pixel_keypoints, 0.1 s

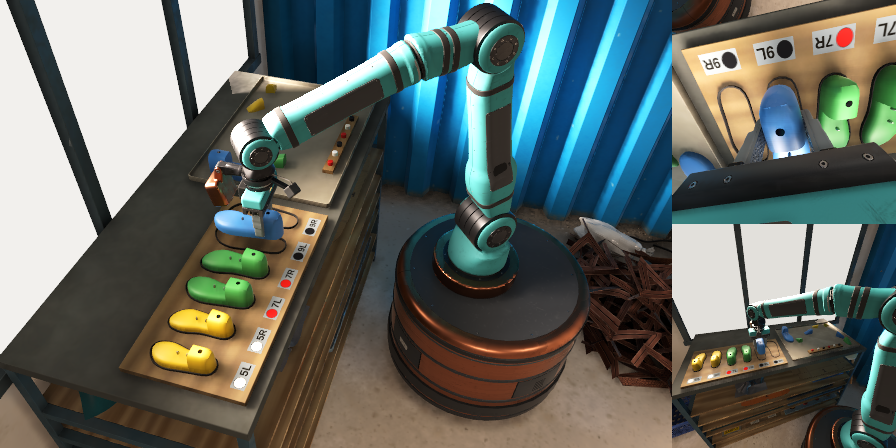R -167 -2 1351, 0 71 70, -22 68 -70, 48. Camera 1025, 1 -72 -70

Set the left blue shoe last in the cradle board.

R424452512432498507425522515
